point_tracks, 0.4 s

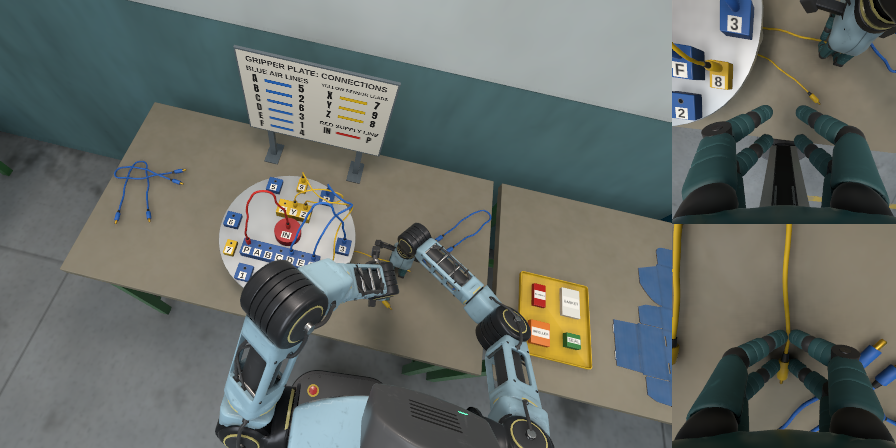R 193 131 1216, -7 41 91, 32 -85 41, 0, tips 18 -4 130, 19 13 130, -19 11 130, -19 -12 130. L 83 168 992, -3 24 97, 99 11 1, 23, tips 19 20 131, 19 -19 131, -19 -20 131, -19 20 131. Base. Camera 1939, 7 -41 -91
0: (404.3, 250.9, 1.107)
1: (394.6, 266.7, 1.212)
2: (396.2, 261.0, 1.220)
3: (0.018, -0.004, 0.130)
4: (0.019, 0.013, 0.130)
5: (-0.019, 0.011, 0.130)
6: (-0.019, -0.012, 0.130)
10: (372.9, 283.9, 0.875)
11: (375.1, 288.4, 0.992)
12: (358.7, 286.7, 0.991)
13: (0.019, 0.020, 0.131)
14: (0.019, -0.019, 0.131)
15: (-0.019, -0.020, 0.131)
16: (-0.019, 0.020, 0.131)
base: (0.000, 0.000, 0.000)

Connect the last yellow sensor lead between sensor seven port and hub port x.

0: (404.9, 250.4, 1.106)
1: (395.1, 266.3, 1.211)
2: (396.7, 260.6, 1.219)
3: (0.018, 0.018, 0.117)
4: (0.019, -0.019, 0.111)
5: (-0.019, -0.019, 0.111)
6: (-0.019, 0.018, 0.111)
10: (370.4, 278.2, 0.880)
11: (378.9, 290.0, 0.988)
12: (365.8, 279.3, 1.000)
14: (0.019, -0.020, 0.131)
